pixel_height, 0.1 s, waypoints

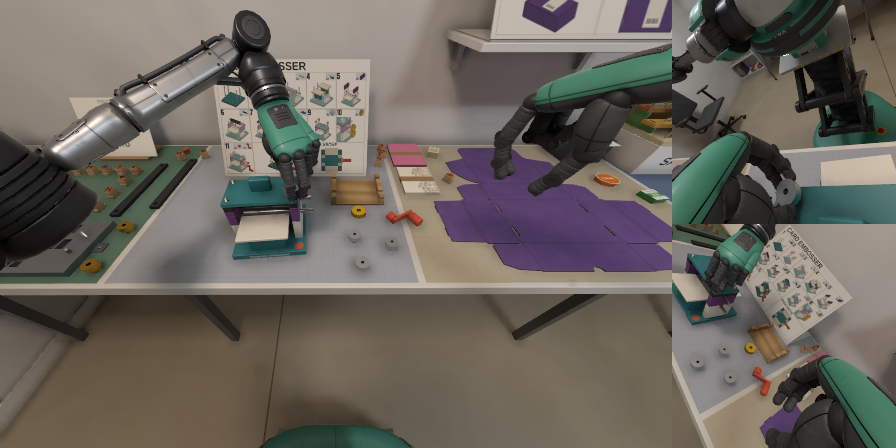R 228 157 233, 0 100 0, -48 0 88, 24, tips 15 27 125, 23 66 126, 6 67 126, -10 41 66, -21 39 59. L -82 249 328, 2 100 -2, -55 2 83, 17, tips 9 -31 123, 24 -63 125, 6 -62 125, -10 -42 56, -22 -42 51. Base. Head 0 32. Camera 390, 0 72 69, 100 0 0

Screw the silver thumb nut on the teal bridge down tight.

R522175233500500501501t500499500i500500500r500500500l500500499 L290188141500500500486t505495499i498503499m500502499r500501500l501501500 B500500500 E501500
